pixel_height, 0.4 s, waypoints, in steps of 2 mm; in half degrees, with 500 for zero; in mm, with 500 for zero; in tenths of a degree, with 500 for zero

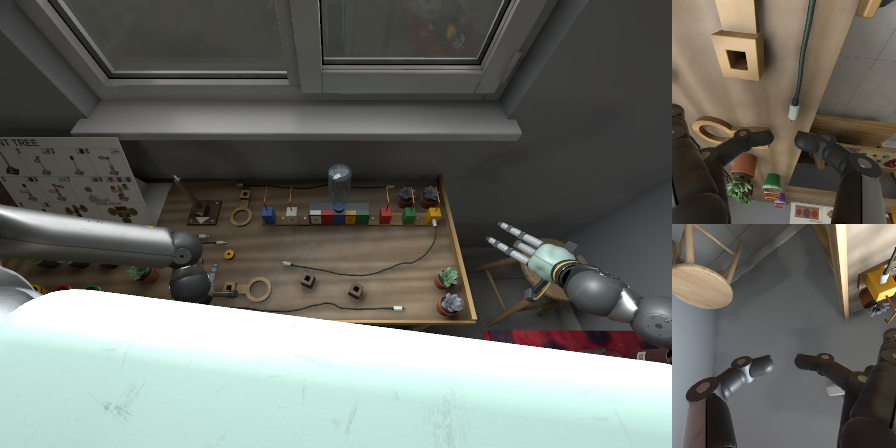R 502 615 266, 23 72 66, -89 -12 45, 21, tips 0 -20 129, 23 103 129, 0 19 131, -23 98 133. L -385 749 165, -36 93 6, -1 7 -100, 21, tips 0 20 129, 23 -103 129, 0 -18 130, -23 -103 129. Base. Camera 1555, 0 87 48, 100 0 0

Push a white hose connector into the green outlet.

R531248470500500500499t500499500i500500500m500500500r500505495 L205307380499487500499t500500500i500501500m500500500r500500500 B500500500
